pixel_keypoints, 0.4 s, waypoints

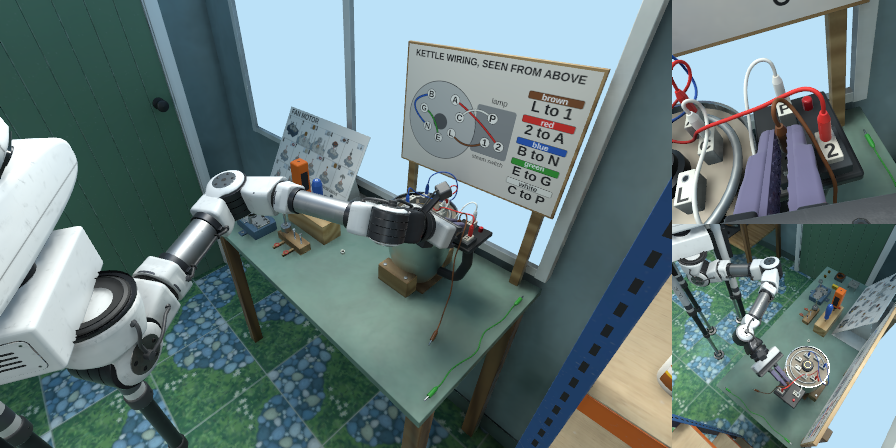R 262 3 794, 76 0 66, 58 46 -67, 7. Base. Camera 726, -5 -80 -60

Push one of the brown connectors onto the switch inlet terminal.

R587500503615498500623505506 B500500500
